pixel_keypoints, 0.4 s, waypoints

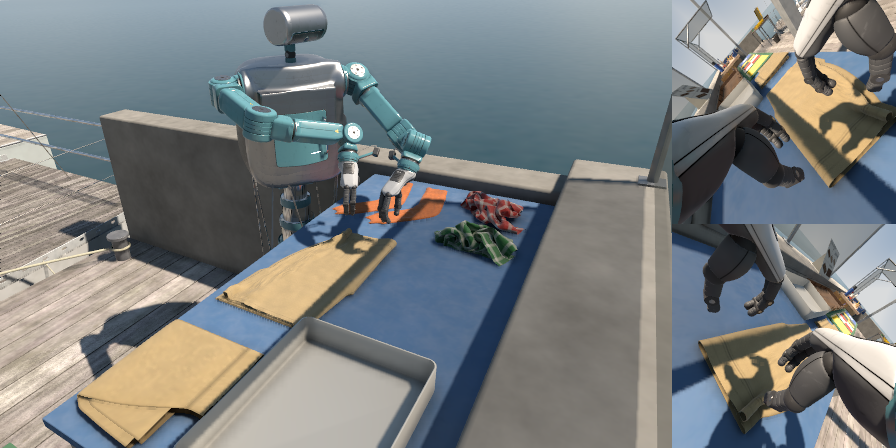R 48 -53 1476, 2 90 44, -13 44 -89, 44, tips 15 17 124, 21 76 125, 4 76 125. L 163 -27 1418, 2 90 44, 62 -36 70, 45, tips 15 -17 125, 21 -77 125, 4 -77 125. Base. Camera 752, -3 -89 -46

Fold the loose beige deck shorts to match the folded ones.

R515450537517496534513510529t500500500i500500500m500500500 L554461538555510532546520536t500500500i500500500m500500500 B500500500
